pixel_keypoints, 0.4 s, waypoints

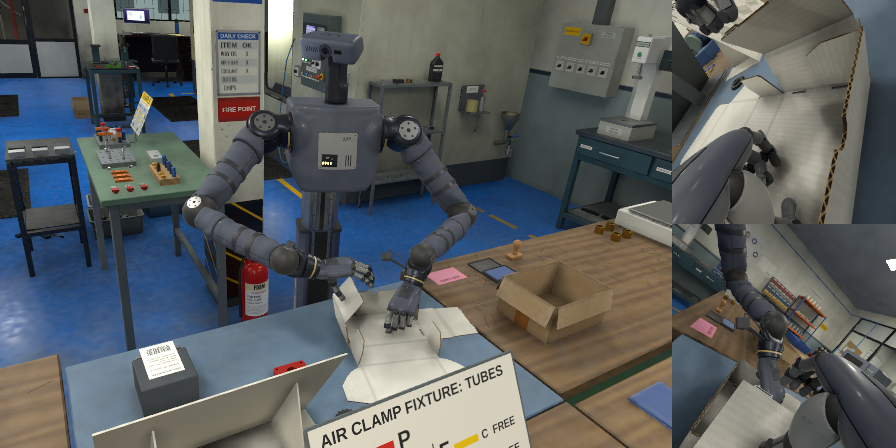R 50 171 1368, 48 74 48, 84 -54 -2, 68, tips 15 5 126, 21 86 125, 4 89 125, -12 87 122, -27 87 109. L 166 298 1446, -7 92 39, 50 -31 81, 23, tips 17 -20 106, 16 -74 108, 6 -43 74, -10 -40 66, -21 -39 60. Base. Camera 851, 6 -91 -41

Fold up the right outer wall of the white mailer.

R495521483493584480520570486t501507499i500495500m500496500r500500500l500501500 L563597496563645499554658497t504501502i497487504m500500500r500500500l500500500 B500500500
